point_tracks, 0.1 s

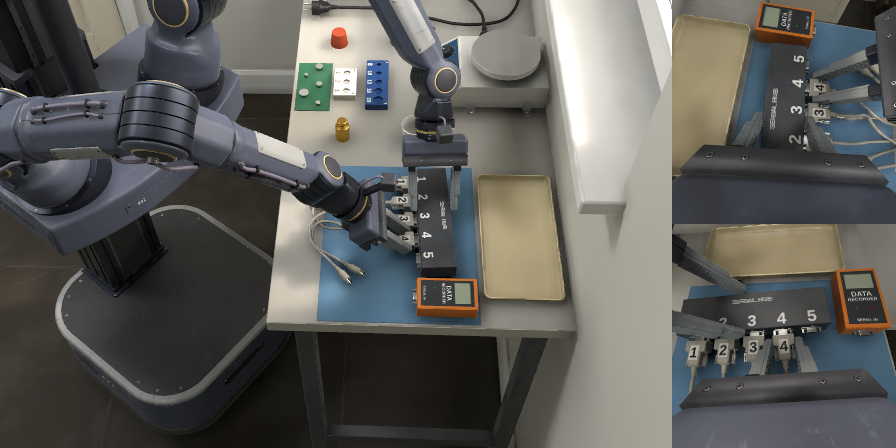R 117 25 1422, 67 44 60, 1 80 -59, 30. L 174 -37 1447, 3 95 32, -100 2 2, 60. Base. Camera 1189, -3 -59 -81
0: (357.0, 206.5, 1.350)
1: (401.1, 225.6, 1.437)
2: (402.7, 248.9, 1.407)
10: (433.5, 136.1, 1.408)
11: (410.2, 202.5, 1.448)
12: (455.0, 201.5, 1.446)
base: (0.000, 0.000, 0.000)

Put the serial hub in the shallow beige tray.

0: (355.3, 206.4, 1.349)
1: (399.3, 222.5, 1.440)
2: (401.3, 252.3, 1.401)
10: (433.8, 137.0, 1.409)
11: (413.5, 203.5, 1.449)
12: (453.6, 202.2, 1.448)
